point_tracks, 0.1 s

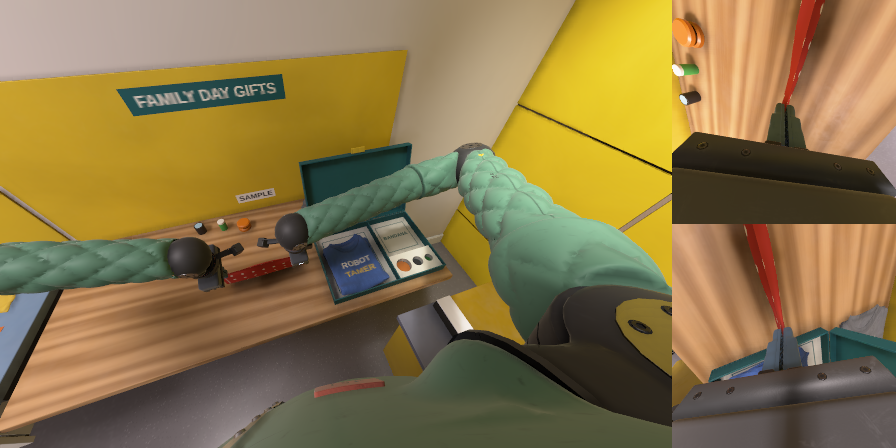R -125 98 725, -11 38 92, -30 -89 34, 2. L -341 152 676, -11 38 92, 30 89 -34, 2. Base. Head -18 48. Camera 724, 0 -66 -75
0: (294.5, 242.0, 0.615)
1: (297.3, 256.5, 0.721)
2: (295.7, 250.1, 0.729)
10: (205.2, 264.9, 0.566)
11: (222.6, 276.8, 0.673)
12: (221.7, 269.8, 0.680)
base: (0.000, 0.000, 0.000)
head: (-0.313, 0.836)

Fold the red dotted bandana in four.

0: (296.1, 248.1, 0.607)
1: (298.6, 261.2, 0.714)
2: (296.7, 254.1, 0.722)
10: (205.9, 272.1, 0.558)
11: (223.1, 282.0, 0.666)
12: (222.1, 274.6, 0.673)
